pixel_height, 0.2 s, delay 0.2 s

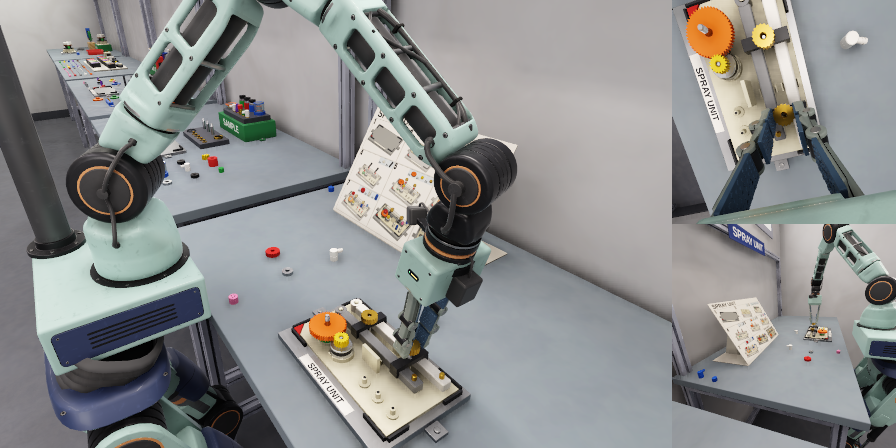R 108 442 475, -13 97 18, 84 1 55, 25. Base. Camera 525, -1 47 88, 100 1 0

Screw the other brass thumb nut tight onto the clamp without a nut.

R412341074500500499475 B500500500
